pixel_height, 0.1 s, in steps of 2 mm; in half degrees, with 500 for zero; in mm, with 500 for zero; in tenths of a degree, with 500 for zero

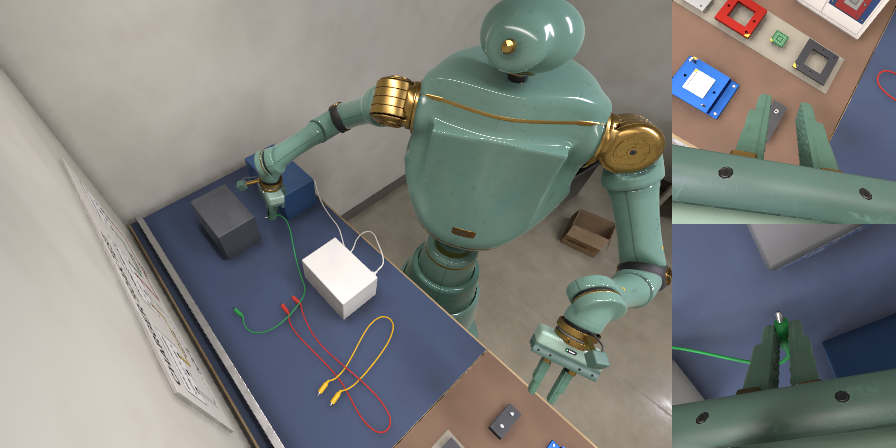R -240 866 755, -15 99 -8, -45 0 89, 10. L 379 763 189, -34 76 -55, -86 -1 51, 24. Base. Camera 1778, -3 77 63, 100 3 0

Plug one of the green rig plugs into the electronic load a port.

R264207451501481500490 L542391508500500500500 B500500500
